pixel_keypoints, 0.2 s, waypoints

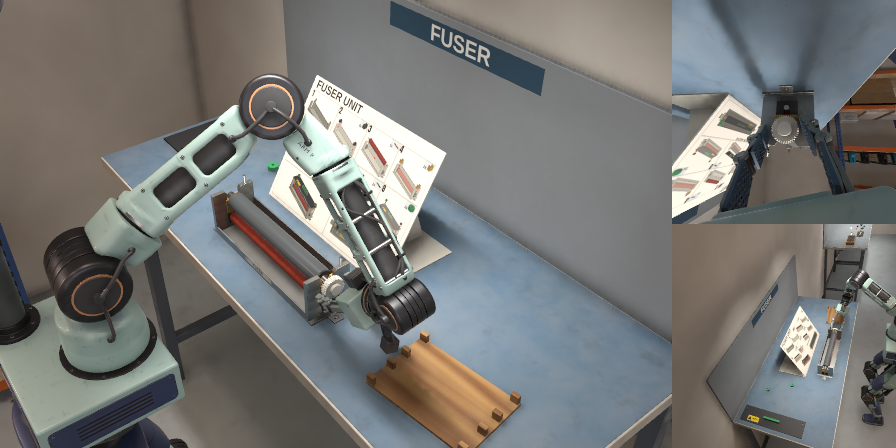R 5 122 1372, -36 0 93, -77 57 -29, 54. Base. Camera 1013, -2 -79 -61

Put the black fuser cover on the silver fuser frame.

R541592465525571466502597470 B500501500
